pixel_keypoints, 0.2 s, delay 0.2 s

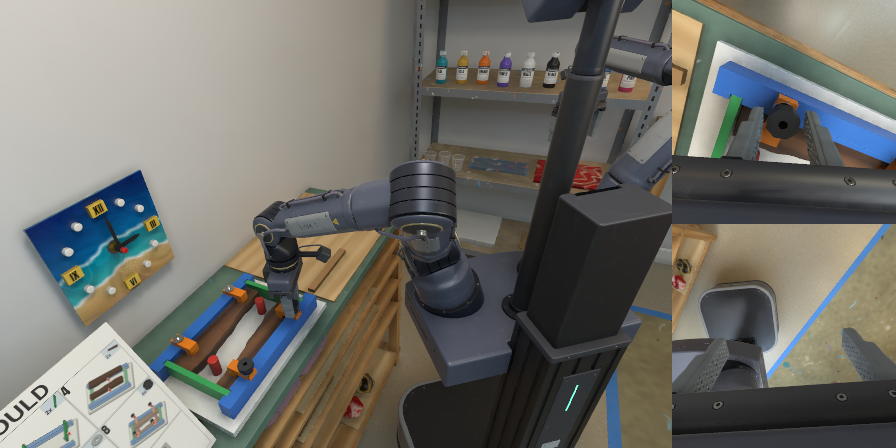R 660 -250 1096, 7 83 56, 98 -17 12, 110. L -99 182 883, 8 82 56, -14 57 -81, 39. Base. Camera 1591, -7 -83 -56

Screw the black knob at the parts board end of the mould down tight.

R745301500 L447558500463628506448609495 B500500500
